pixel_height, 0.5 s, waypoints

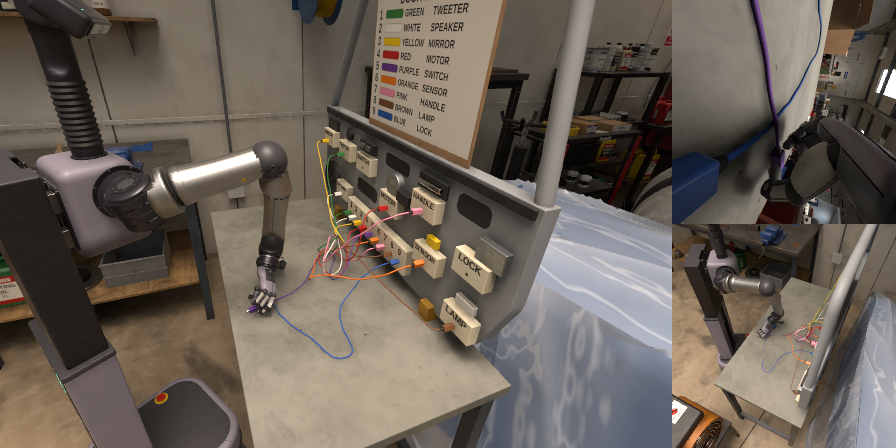R -207 666 719, -56 73 -39, 56 -1 -83, 15, tips 14 20 90, 14 59 92, 5 36 62, -8 34 56. Base. Camera 673, 1 48 88, 100 -3 0

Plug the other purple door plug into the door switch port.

R253309003500500500493t501505500i501495500m500500500r500500500 B500500500
